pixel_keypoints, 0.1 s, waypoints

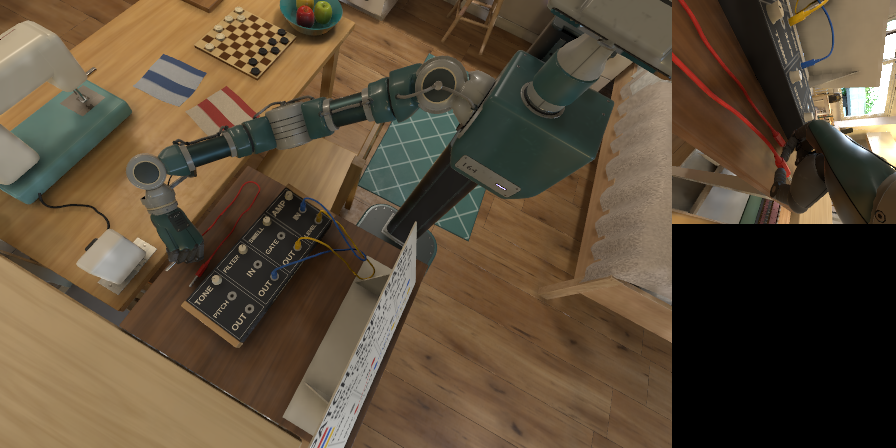R -365 84 750, -38 73 57, 84 53 -13, 5, tips 18 29 108, 20 53 108, 7 44 64, -10 41 57, -21 41 51. Base. Camera 796, 13 -37 -92

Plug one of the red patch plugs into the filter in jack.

R351495464348544482353551481t499500497i501492495m500500500r500501499l500500500 B500500500
